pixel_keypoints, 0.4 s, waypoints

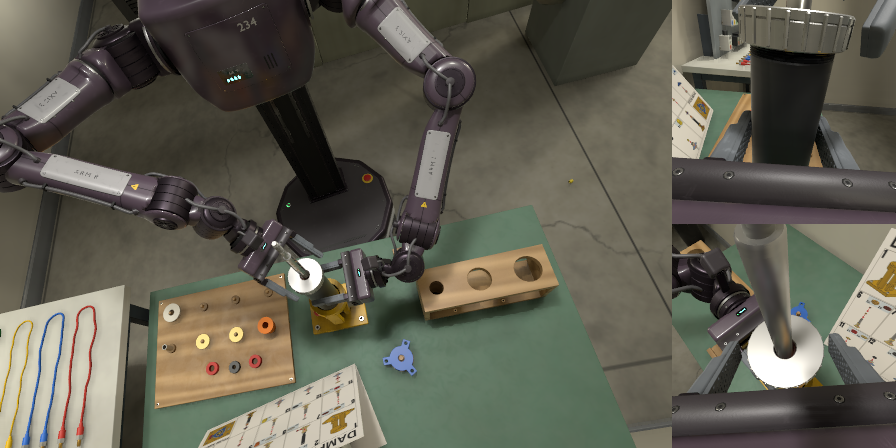R -63 102 781, 77 54 34, -47 84 -27, 88. L -44 140 860, -94 27 21, -15 -89 43, 60. Base. Camera 1745, -21 -40 -89

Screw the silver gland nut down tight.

R411586461460541512475612486 L530573500477570497481616503 B500500500
